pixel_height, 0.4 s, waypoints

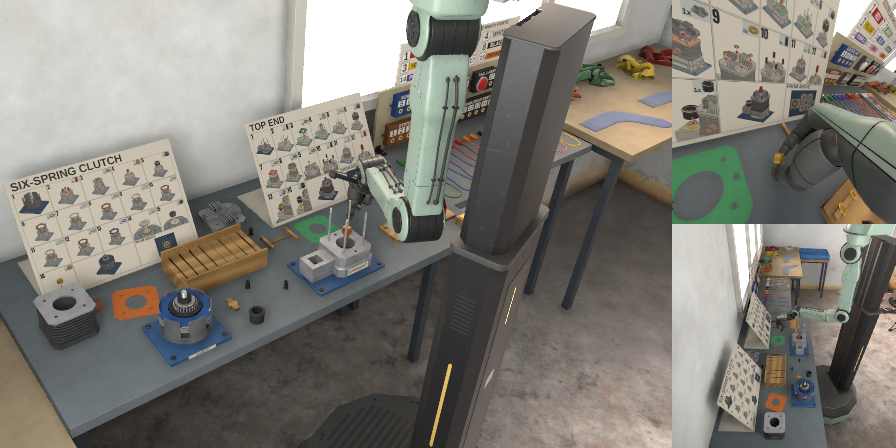R 132 1151 1701, -17 98 3, 20 0 98, 7, tips 20 38 148, 21 76 150, 9 54 76, -14 51 68. Base. Camera 1178, 4 58 82, 100 -8 0

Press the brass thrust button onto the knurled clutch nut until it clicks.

R349210027494499467493t502514496i502486496m500500500r500500501 B500500500
